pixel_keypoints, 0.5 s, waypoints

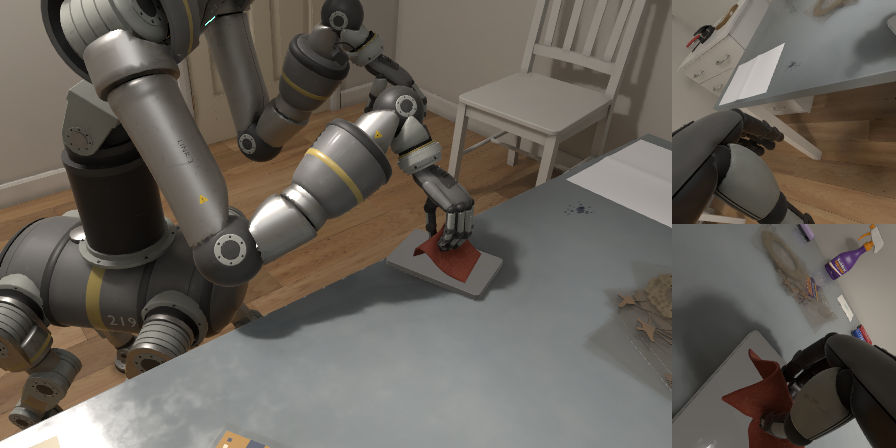R 163 22 874, -8 90 43, 83 30 -47, 18, tips 13 22 104, 18 56 106, 3 49 105, -10 46 102, -23 48 92. L 104 -196 1071, -1 82 57, -99 -9 12, 81, tips 13 10 103, 18 -89 104, 3 -89 105, -11 -90 102, -24 -88 86. Camera 559, 0 -82 -57

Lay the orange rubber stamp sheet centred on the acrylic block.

R619415505579512520636541489t499471500i500529499m501534500r500537501l499532498 L559244500528337500582343500
